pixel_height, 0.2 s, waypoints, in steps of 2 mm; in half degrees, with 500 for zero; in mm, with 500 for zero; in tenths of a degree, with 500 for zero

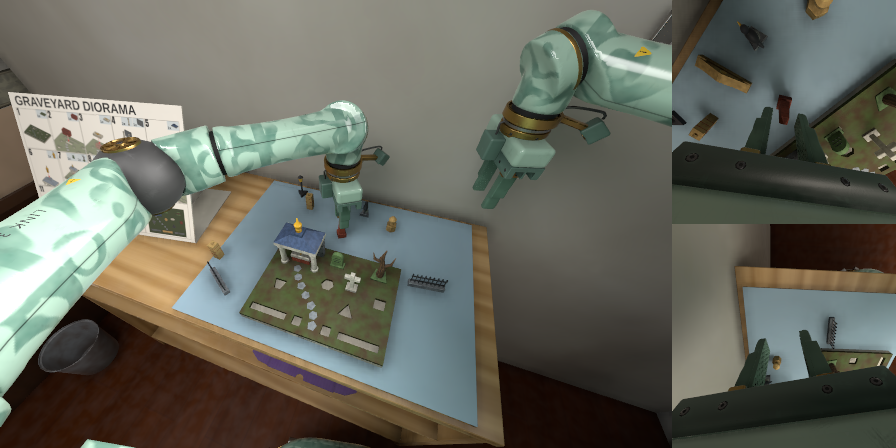R 271 300 345, 0 100 0, -6 0 -100, 39. L 13 408 387, 0 100 0, 23 0 -97, 29. Base. Camera 1281, 0 74 67, 100 0 0

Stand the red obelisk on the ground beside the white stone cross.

R484192491 L341221429501501500500
